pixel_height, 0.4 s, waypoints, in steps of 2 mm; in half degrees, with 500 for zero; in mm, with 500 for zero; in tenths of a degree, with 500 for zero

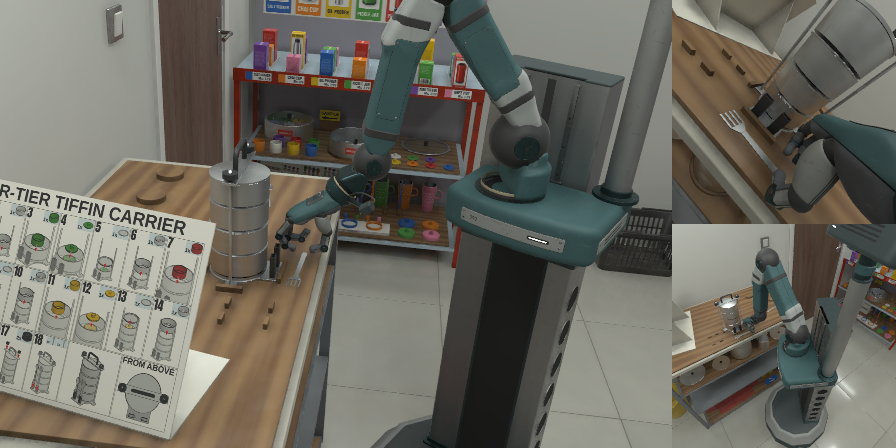R -25 694 1256, -7 100 0, -100 -7 -5, 14, tips 17 26 107, 17 67 108, 6 43 75. Base. Camera 1620, 3 45 90, 100 -6 0

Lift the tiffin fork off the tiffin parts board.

R300261453500500500501t500501500i500500500m500500500 B500500500
